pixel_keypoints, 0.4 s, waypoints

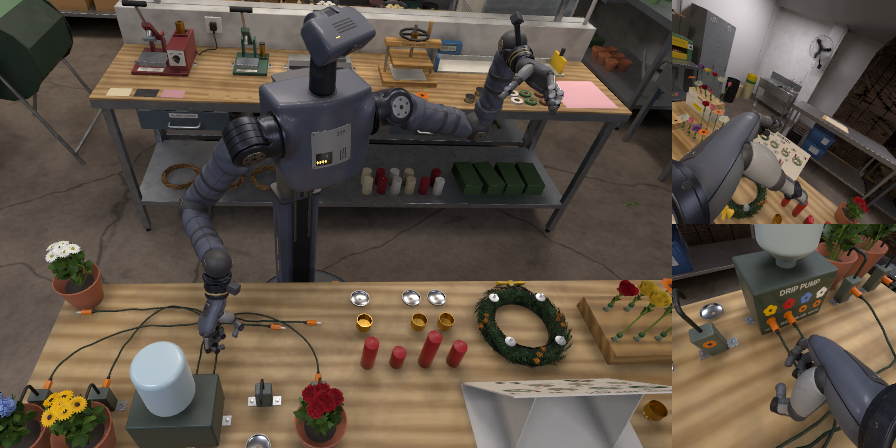R -276 313 1153, 43 74 52, -68 64 -35, 16, tips 18 25 107, 18 69 108, 6 43 74, -10 40 66, -22 39 59. L 462 -300 1060, -48 82 -30, -81 -30 50, 96, tips 15 12 123, 21 -106 124, 4 -106 125, -13 -107 122, -28 -104 102. Base. Camera 1114, 7 -70 -71

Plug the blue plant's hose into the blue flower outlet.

R388622524418647536413661534t499500500m500500501r500500500l500500500 L706261500 B500500500
